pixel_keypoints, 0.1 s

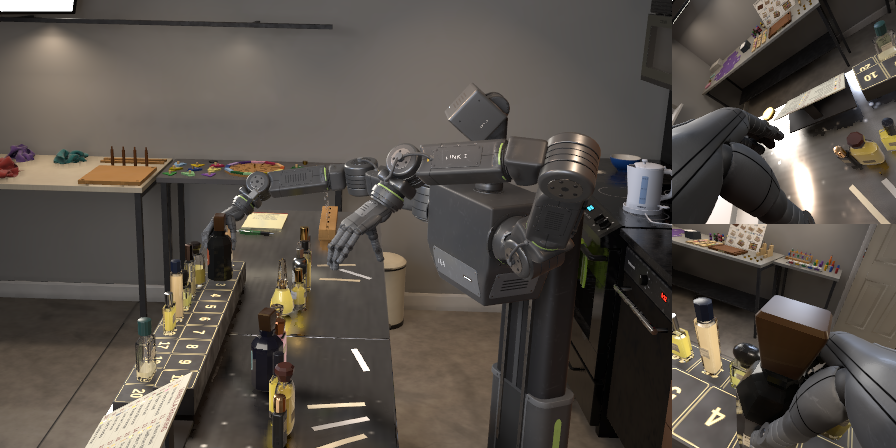R -316 58 2293, -3 97 -25, -100 -4 -2, 58, tips 13 6 106, 17 76 105, 3 77 105, -11 70 102, -24 72 92. L 38 67 1574, -2 96 28, 92 -9 37, 81, tips 13 10 103, 18 -89 104, 3 -89 105, -11 -90 102, -24 -88 86. Base. Camera 1810, 2 -96 -28

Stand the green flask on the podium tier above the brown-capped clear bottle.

R387477503396541503374539504t504552485i500462492m501479496r500499500 L522459500544547500496555500 B500500500
